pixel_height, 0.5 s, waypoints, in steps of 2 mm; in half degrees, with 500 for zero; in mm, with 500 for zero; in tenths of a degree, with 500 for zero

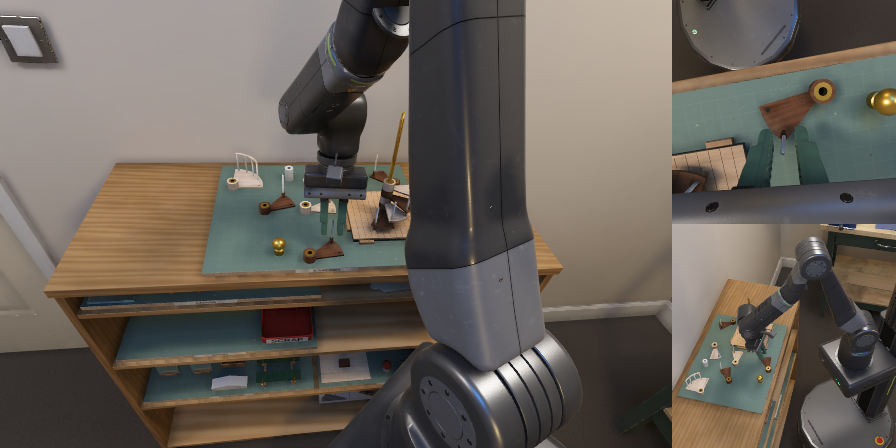R 28 490 530, 1 98 -22, -100 0 -3, 20. Base. Camera 1409, 5 67 74, 100 -7 0

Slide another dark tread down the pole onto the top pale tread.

R331231454500500500500 B500500500
